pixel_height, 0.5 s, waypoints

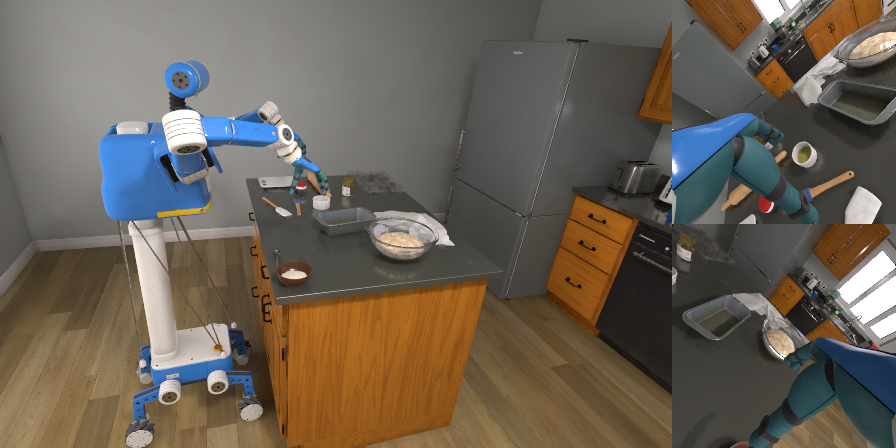R -72 481 1309, 0 100 0, 95 0 33, 96, tips 15 -12 123, 21 106 124, 4 106 125. L -180 491 1807, 1 100 -3, -95 0 -31, 96, tips 15 12 123, 21 -106 124, 4 -106 125. Base. Camera 780, 2 42 91, 100 -6 0

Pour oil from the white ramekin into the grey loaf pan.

R307190298 L304164226470510493500
